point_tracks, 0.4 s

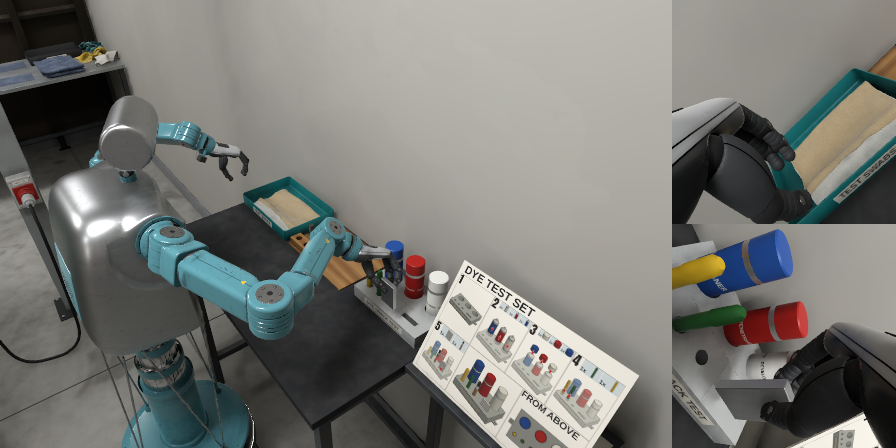R 135 160 1319, 39 91 15, 82 -42 39, 7, tips 16 34 124, 21 56 126, 4 57 125. L -339 -170 1744, 16 76 62, -84 44 -32, 33, tips 15 -23 124, 21 -71 125, 4 -71 125. Base. Camera 1038, -4 -82 -57
0: (369.5, 243.0, 1.301)
1: (383.2, 287.1, 1.314)
2: (391.2, 282.3, 1.324)
3: (0.016, 0.034, 0.124)
4: (0.021, 0.056, 0.126)
5: (0.004, 0.057, 0.125)
10: (225.8, 143.4, 1.669)
11: (229.1, 176.7, 1.735)
12: (243.0, 170.4, 1.752)
13: (0.015, -0.023, 0.124)
14: (0.021, -0.071, 0.125)
15: (0.004, -0.071, 0.125)
base: (0.000, 0.000, 0.000)

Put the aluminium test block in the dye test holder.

0: (383.6, 248.9, 1.294)
1: (398.0, 292.7, 1.308)
2: (404.0, 289.1, 1.315)
3: (0.018, 0.051, 0.118)
4: (0.020, 0.043, 0.121)
5: (0.005, 0.052, 0.122)
10: (225.8, 143.4, 1.669)
11: (229.1, 176.7, 1.736)
12: (243.0, 170.4, 1.753)
14: (0.021, -0.070, 0.125)
